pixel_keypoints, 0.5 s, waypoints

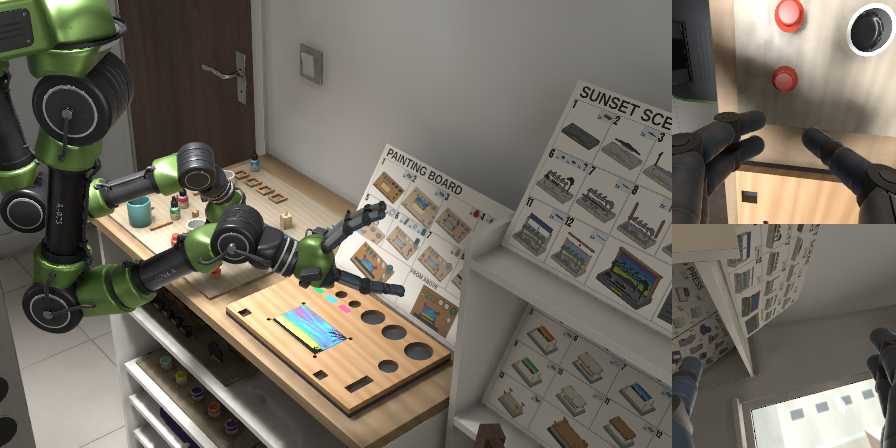R 78 43 1412, 97 -14 -21, -23 -85 -47, 126, tips 0 -75 146, 12 74 147, -12 74 147. L -238 66 1944, -7 88 47, 78 -24 58, 28, tips 0 23 145, 12 -22 146, -12 -22 146. Base. Camera 1952, 1 -86 -51

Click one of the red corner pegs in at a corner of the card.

R475555500558598500539480500t500500500i500500500m500500500 L380471516386540514371547516t500500500i500500500m500500500 B500500500
